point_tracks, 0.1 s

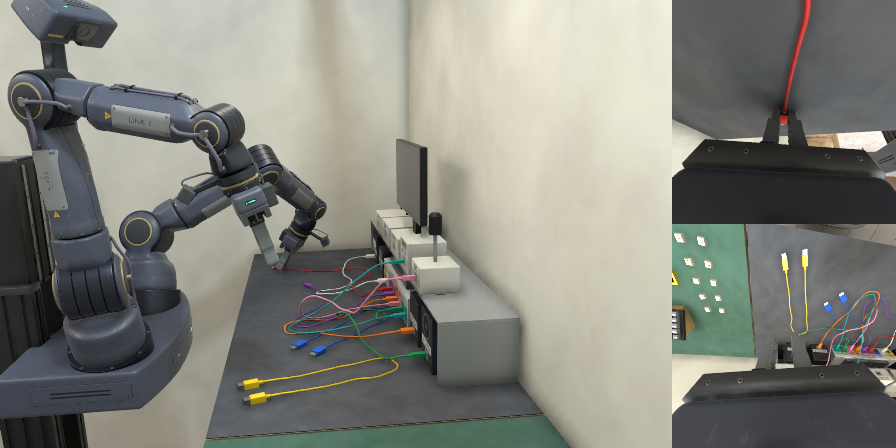R -111 51 933, 33 90 29, -28 -20 94, 20. L -174 132 1772, -46 83 32, -26 22 -94, 10. Base. Camera 521, -4 -98 -22
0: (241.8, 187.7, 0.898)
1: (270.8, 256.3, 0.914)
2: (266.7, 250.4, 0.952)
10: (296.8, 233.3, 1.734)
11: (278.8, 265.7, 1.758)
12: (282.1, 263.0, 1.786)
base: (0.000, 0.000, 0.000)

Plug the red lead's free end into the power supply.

0: (241.9, 187.6, 0.898)
1: (270.8, 256.3, 0.914)
2: (266.7, 250.3, 0.952)
10: (296.7, 231.5, 1.733)
11: (279.4, 263.6, 1.762)
12: (281.6, 261.8, 1.781)
